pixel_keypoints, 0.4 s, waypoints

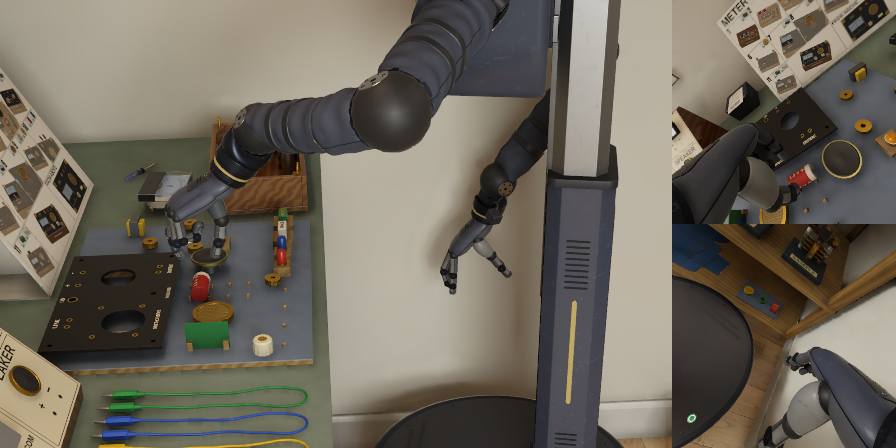R 295 116 2309, 37 85 37, -92 28 26, 96, tips 15 -12 123, 21 106 124, 4 106 125, -13 107 122, -28 104 102. L -205 40 1666, 3 90 44, 100 -5 3, 21, tips 15 -22 125, 15 -72 125, 6 -44 74, -10 -41 66, -21 -39 59. Base. Camera 1658, -4 -90 -44

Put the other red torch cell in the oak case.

R622508500t500500500i500500500r500500500 L358479513379586513351588513t501500500i499500500m500500500r500500500l500500500 B500500500
